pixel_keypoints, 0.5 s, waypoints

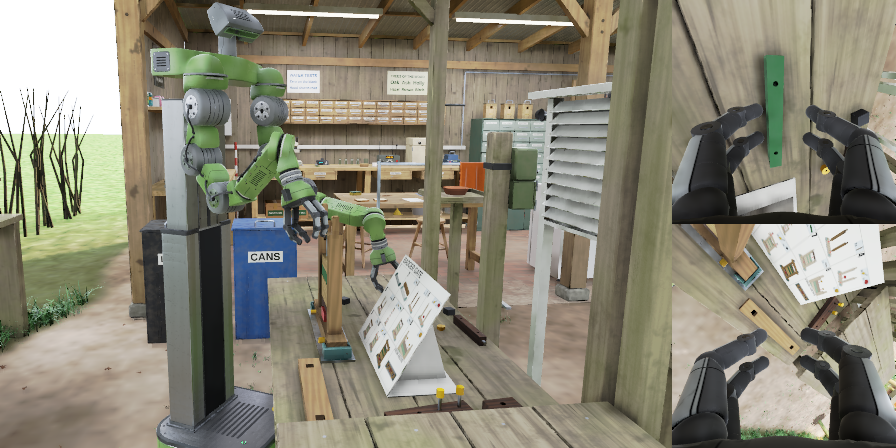R -69 32 1432, 32 95 -8, 78 -31 -54, 36, tips 19 -26 146, 18 27 147, -18 27 147, -18 -27 147. L 198 227 1979, 25 95 18, 97 -25 -2, 47, tips 18 32 147, 18 -32 147, -18 -32 146, -18 32 147. Base. Camera 1364, 1 -98 -18

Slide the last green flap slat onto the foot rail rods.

R460453500467520499481512502t500501500i500500500m500499500r500500500 L545570506562612506541619506t500500500i500500500m500500500r500500500 B500500500
